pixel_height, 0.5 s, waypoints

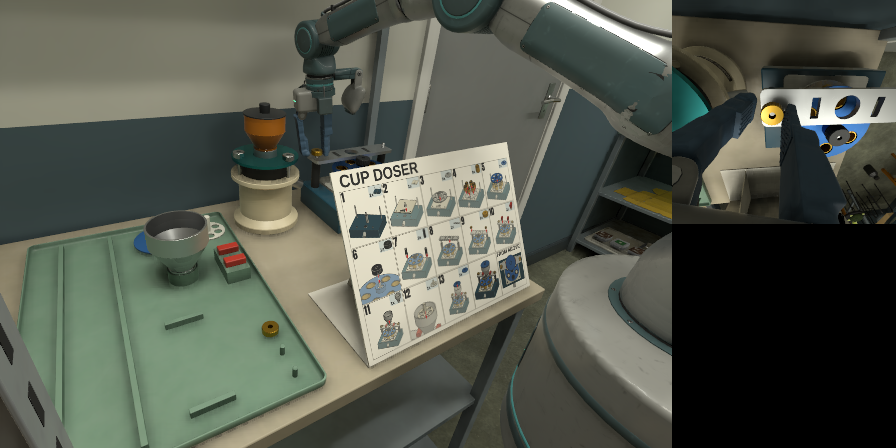R -7 321 905, 10 99 3, 95 -11 30, 35. Base. Camera 483, 4 50 86, 100 -8 0

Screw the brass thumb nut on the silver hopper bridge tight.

R321149163501496500465 B500499500
